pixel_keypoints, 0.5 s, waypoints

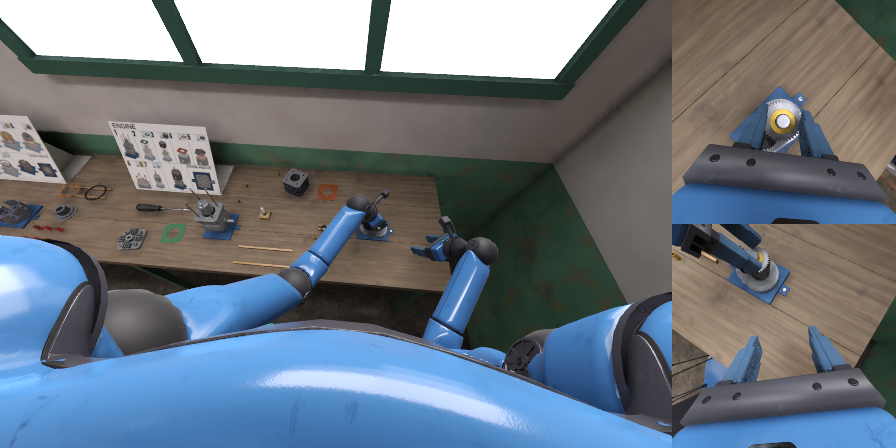R 311 74 806, -33 0 94, 82 -50 29, 66. L 177 -15 903, 47 19 86, 49 75 -44, 45. Base. Head 5 60. Camera 860, 0 -50 -87

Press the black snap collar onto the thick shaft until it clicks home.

R611534500 L520478471537498473526477478 B500500500 E500499
